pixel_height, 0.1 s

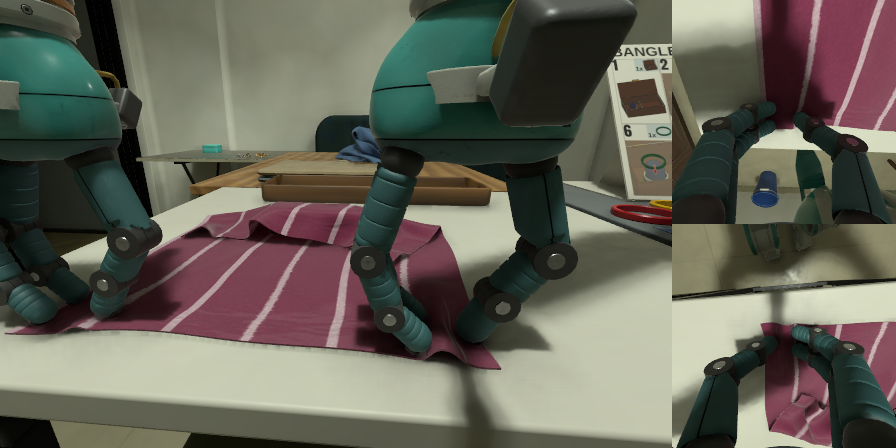R 62 102 147, 0 100 -1, -99 0 11, 15, tips 0 -16 146, 12 16 147, -12 16 147. L -167 102 172, -1 100 0, 99 1 -11, 19, tips 0 19 145, 12 -17 146, -12 -17 146. Base. Head -6 18. Camera 119, 0 31 95, 100 0 0

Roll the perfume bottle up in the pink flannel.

R437314017500500499491t500505500i500495500m500494500 L085294015500500500493t500496500i500504500m500504500 B500500500
